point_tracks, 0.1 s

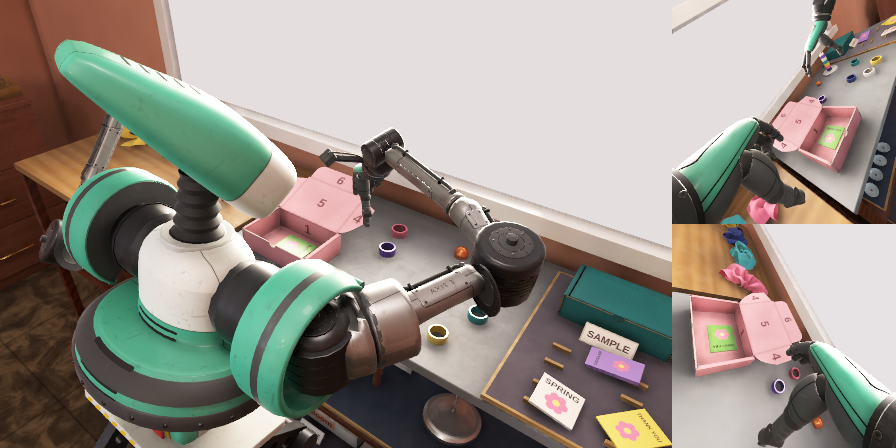R 60 -40 1112, -1 82 57, -10 -57 82, 96, tips 15 -18 120, 21 112 121, 4 112 122, -13 112 119, -27 108 100. L -311 -147 1190, 25 76 60, -93 37 -7, 55, tips 15 1 125, 15 -94 126, 6 -44 75, -10 -40 66, -22 -39 59. Base. Camera 1590, 0 -83 -56
0: (363.7, 157.3, 1.044)
1: (365.4, 219.5, 1.065)
2: (357.9, 191.9, 1.160)
3: (0.015, -0.018, 0.120)
4: (0.021, 0.112, 0.121)
5: (0.004, 0.112, 0.122)
6: (-0.013, 0.112, 0.119)
7: (-0.027, 0.108, 0.100)
10: (184.4, 118.1, 1.118)
11: (191.3, 167.7, 1.188)
12: (220.7, 156.7, 1.193)
13: (0.015, 0.001, 0.125)
14: (0.015, -0.094, 0.126)
15: (0.006, -0.044, 0.075)
16: (-0.010, -0.040, 0.066)
17: (-0.022, -0.039, 0.059)
base: (0.000, 0.000, 0.000)

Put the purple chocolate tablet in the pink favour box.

0: (391.3, 165.1, 1.018)
1: (385.5, 228.6, 1.038)
2: (389.8, 200.3, 1.133)
7: (-0.028, 0.111, 0.098)
10: (184.4, 118.1, 1.118)
11: (191.3, 167.7, 1.188)
12: (220.7, 156.6, 1.193)
13: (0.015, 0.000, 0.125)
14: (0.015, -0.094, 0.125)
